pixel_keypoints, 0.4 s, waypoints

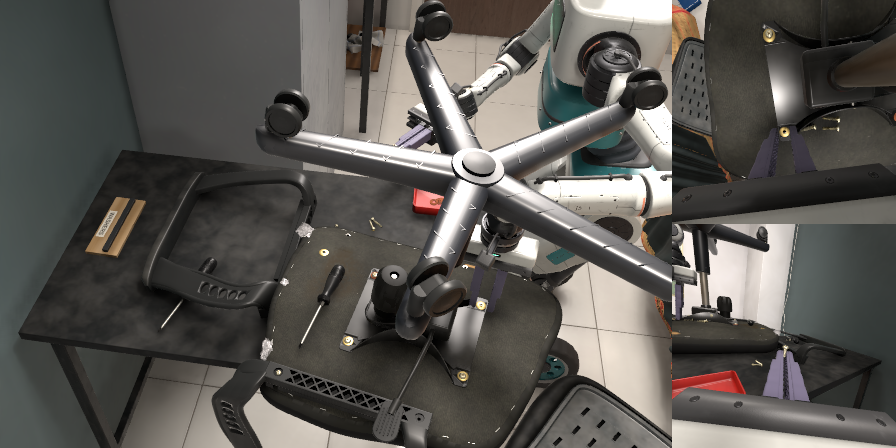R 135 -163 1586, -69 51 -51, -72 -51 48, 4. L 269 141 1273, -1 70 71, -94 -25 23, 21. Base. Camera 1845, 2 -70 -72

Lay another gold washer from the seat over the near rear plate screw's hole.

R587381476561421473555417470 L657539492632598494660611492 B500500500
